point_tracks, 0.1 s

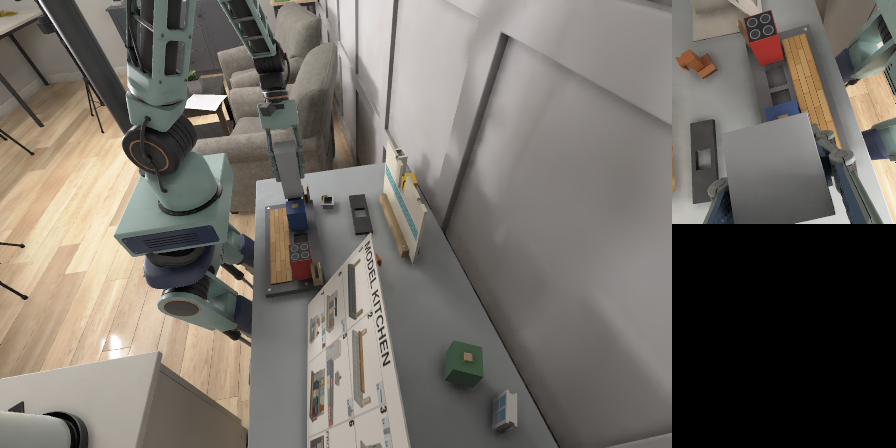R -129 -144 838, 12 93 36, -99 16 -7, 53. Base. Camera 698, -5 -68 -73
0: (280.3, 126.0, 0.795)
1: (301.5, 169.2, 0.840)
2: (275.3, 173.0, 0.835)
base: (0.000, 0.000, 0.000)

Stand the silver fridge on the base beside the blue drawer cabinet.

0: (280.6, 127.5, 0.798)
1: (300.0, 170.7, 0.843)
2: (277.3, 174.0, 0.839)
